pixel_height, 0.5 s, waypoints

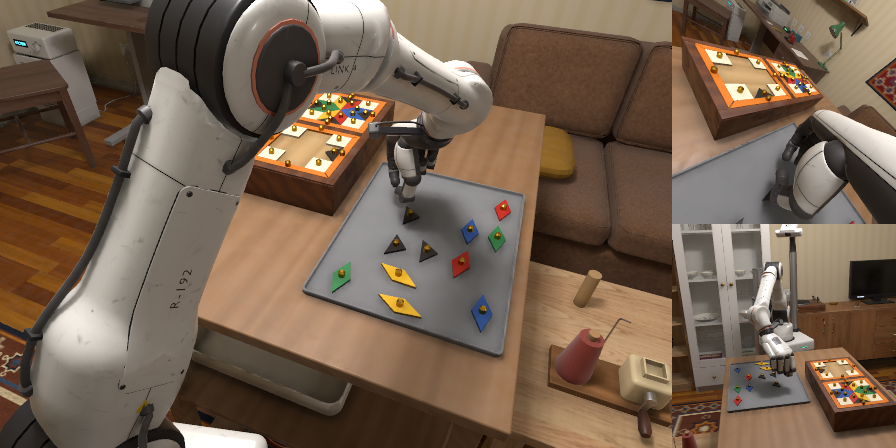R 141 525 749, 0 100 0, -13 0 99, 5, tips 25 47 155, 25 86 157, 9 62 105, -14 57 94, -30 56 84. Base. Camera 578, 2 63 77, 100 -3 0

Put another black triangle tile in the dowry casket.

R409208023499503499501t500500500i500500500m500500500r500500500l500500500 B500500500
